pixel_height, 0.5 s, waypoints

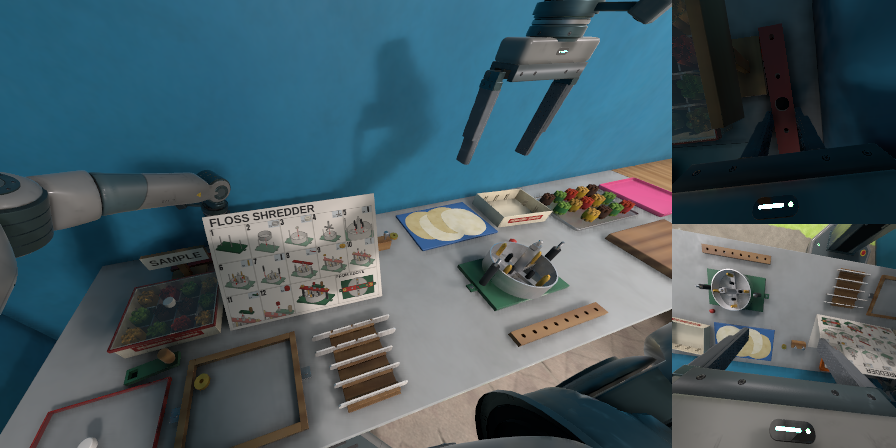R 301 179 406, 0 100 0, -96 0 -28, 128. L -384 576 497, -21 98 -6, -30 -1 96, 39. Base. Camera 598, 0 67 75, 100 0 0

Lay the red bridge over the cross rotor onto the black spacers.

R495150419 L196210217500507500490 B500500500
